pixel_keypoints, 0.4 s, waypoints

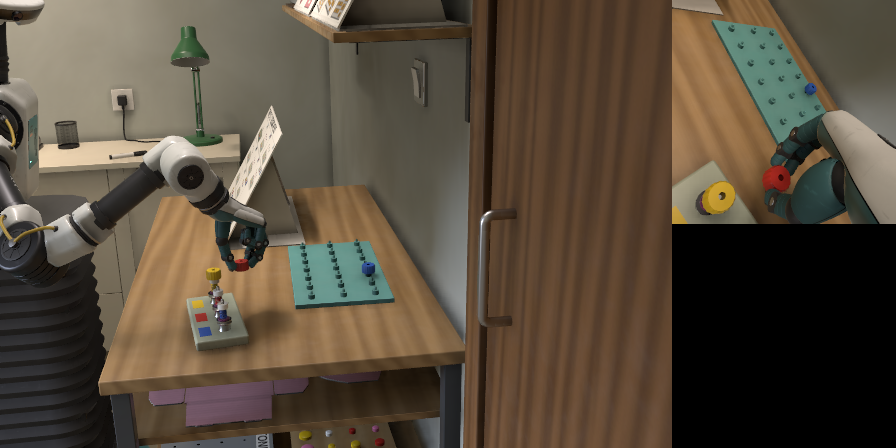R -173 68 1414, 3 95 30, 77 -21 59, 20, tips 15 27 124, 24 63 126, 6 62 125, -10 43 56, -22 41 51. Base. Camera 594, -3 -95 -30

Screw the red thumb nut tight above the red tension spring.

R401460500400557503412552497t501510498i499496499m500494498r500499500l500499500 B505515432
